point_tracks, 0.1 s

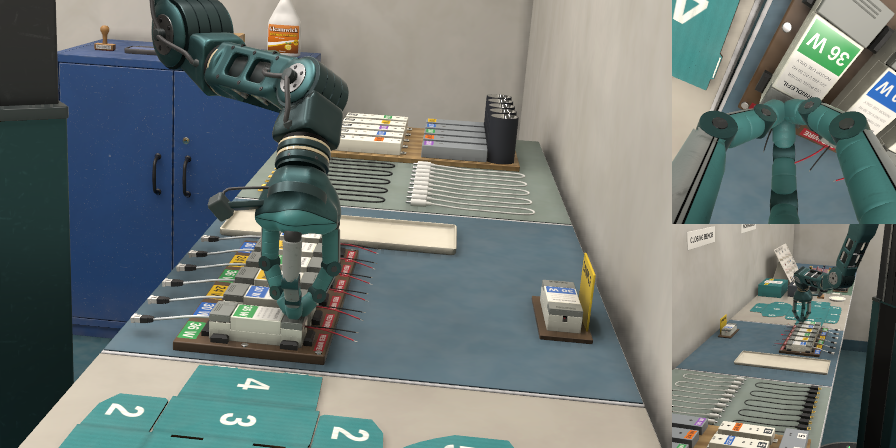R -46 91 1111, -5 96 27, 12 -27 96, 0, tips 0 -6 153, 6 3 153, -7 4 152. Base. Camera 462, 5 -96 -28
0: (298.4, 200.6, 1.078)
1: (293.0, 305.7, 1.101)
2: (295.7, 299.7, 1.121)
3: (0.000, -0.006, 0.153)
4: (0.006, 0.003, 0.153)
5: (-0.007, 0.004, 0.152)
base: (0.000, 0.000, 0.000)

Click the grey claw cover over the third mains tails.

0: (297.6, 210.9, 1.082)
1: (291.5, 315.1, 1.107)
2: (294.3, 308.7, 1.126)
3: (0.000, 0.001, 0.149)
4: (-0.004, -0.002, 0.148)
5: (0.000, 0.001, 0.149)
